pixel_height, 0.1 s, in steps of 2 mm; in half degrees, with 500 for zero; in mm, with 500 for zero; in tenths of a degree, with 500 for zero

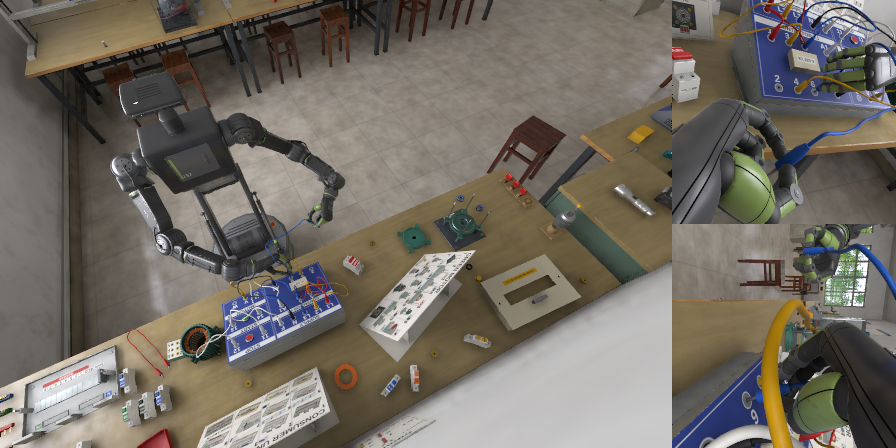R -245 1141 459, 70 65 -29, 48 -12 87, 0, tips 13 39 123, 22 57 126, 4 51 124, -13 48 122, -28 50 109. L -165 1145 687, -79 50 -35, -39 3 92, 0, tips 20 -37 106, 20 -58 106, 6 -45 63, -10 -43 56, -22 -41 51. Base. Camera 2018, -4 86 51, 100 4 0

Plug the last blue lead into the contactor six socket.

R286271437500500499499t503513496i498488495m501497498r500500500 Lt501491495i501509495m500501500r500500500l500500500 B500500500
